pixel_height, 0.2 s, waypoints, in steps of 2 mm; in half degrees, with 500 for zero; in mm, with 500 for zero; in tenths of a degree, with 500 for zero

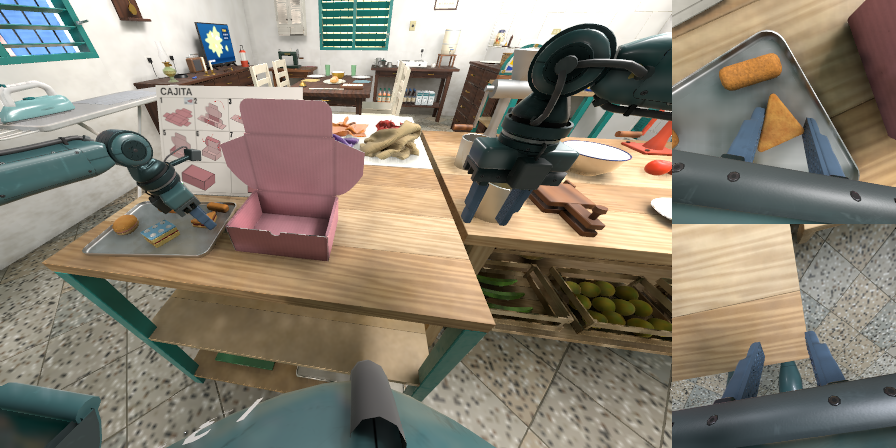R 250 229 296, 0 100 1, 99 0 -13, 45. L -324 349 434, 23 95 22, 70 0 -71, 42. Base. Camera 1191, 0 64 77, 100 0 0

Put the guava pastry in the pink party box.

R485215481 L205218421500500500497 B500500500
